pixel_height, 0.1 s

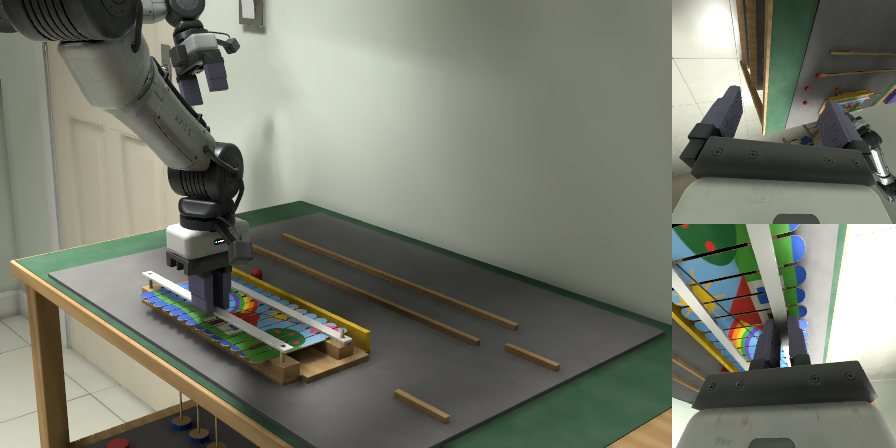R -157 429 1065, 0 100 0, -75 0 -66, 13. L -250 256 1705, 26 92 -31, 58 -40 -71, 94. Base. Camera 492, 0 29 96, 100 -1 0

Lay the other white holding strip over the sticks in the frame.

R209301058500500500498 B500500500
